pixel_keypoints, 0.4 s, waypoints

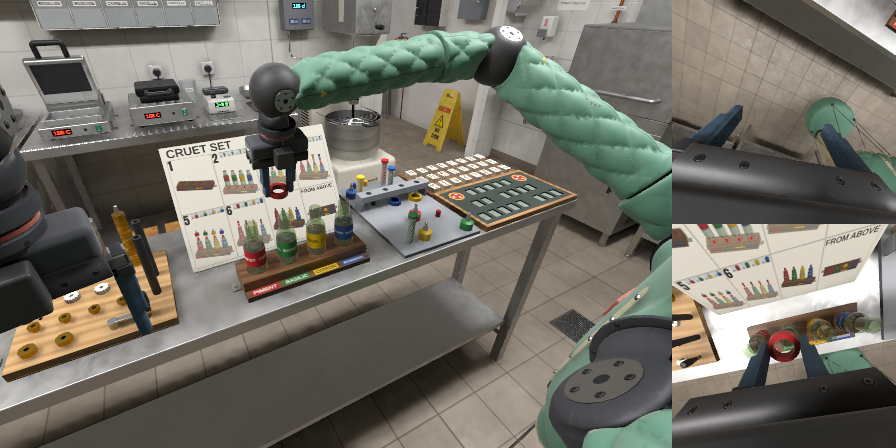R -122 -76 726, -10 71 70, 89 -25 38, 41. L -235 114 301, 0 84 54, 77 -35 54, 110. Base. Camera 1402, 0 -84 -54

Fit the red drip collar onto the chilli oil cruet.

R409402447408476469418472449 L158527500310638500138762500 B500500500
